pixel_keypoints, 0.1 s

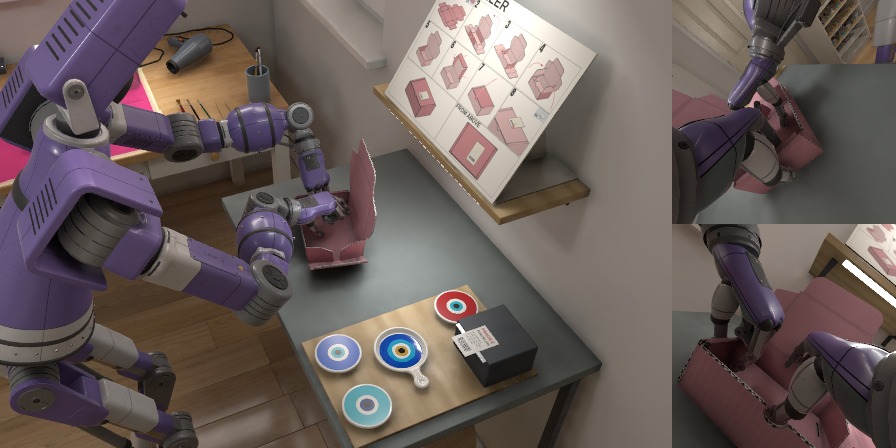R -6 -4 1592, 43 50 75, 78 -62 -3, 44, tips 16 7 125, 15 89 125, 6 44 74, -10 40 66. L -44 -46 1655, 21 76 61, -21 -57 79, 8, tips 14 -28 125, 16 -58 124, 6 -45 59, -10 -43 57. Base. Camera 1891, 0 -75 -66

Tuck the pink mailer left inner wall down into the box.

R475460505485513504509484504t503491499i500501500m500500500r500500499 L471423509481477507482484511t501499499i499500500m500501505r500500500 B500500500
